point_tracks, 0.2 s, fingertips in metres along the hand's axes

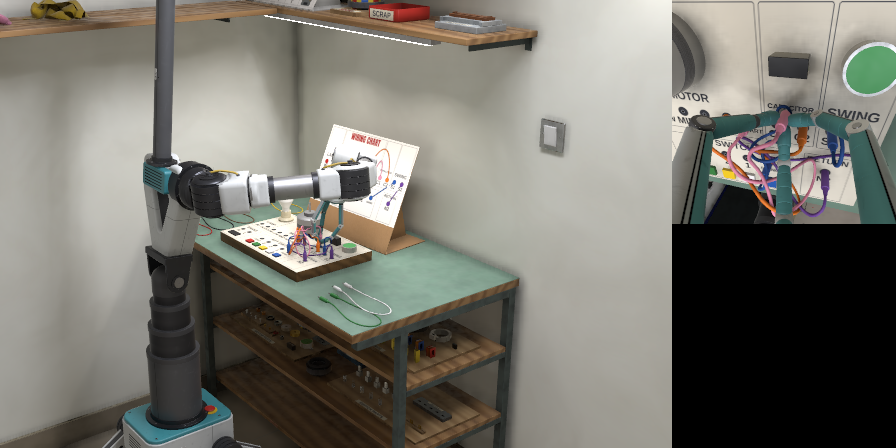R -51 49 2952, -27 89 37, 15 42 -90, 6, tips 0 -12 199, 6 7 199, -6 4 198. Base. Camera 1935, 0 -94 -34
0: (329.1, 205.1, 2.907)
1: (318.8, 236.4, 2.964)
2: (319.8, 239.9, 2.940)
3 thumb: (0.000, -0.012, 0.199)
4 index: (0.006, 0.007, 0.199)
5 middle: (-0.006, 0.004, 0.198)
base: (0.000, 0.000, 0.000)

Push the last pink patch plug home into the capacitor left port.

0: (333.6, 205.2, 2.907)
1: (323.4, 236.8, 2.961)
2: (324.2, 239.5, 2.943)
3 thumb: (0.000, 0.001, 0.194)
4 index: (-0.008, -0.004, 0.192)
5 middle: (0.006, -0.004, 0.192)
